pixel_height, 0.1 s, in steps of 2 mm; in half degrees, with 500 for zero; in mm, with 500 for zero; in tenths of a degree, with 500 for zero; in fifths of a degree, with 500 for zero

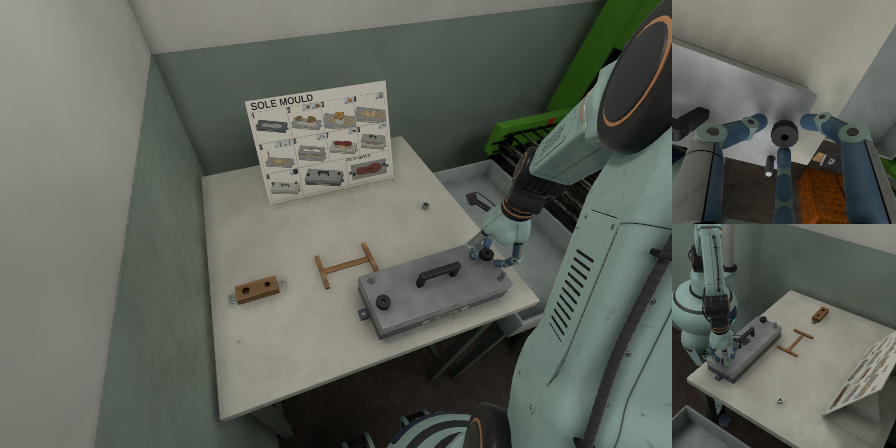R 361 592 409, 0 100 1, 99 0 15, 44, tips 0 -30 147, 26 15 146, -26 15 146. Base. Head -19 50. Camera 1526, 0 76 65, 100 0 0

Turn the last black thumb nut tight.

R486252467500444499501t500500500i500501500m500500500 B500500500
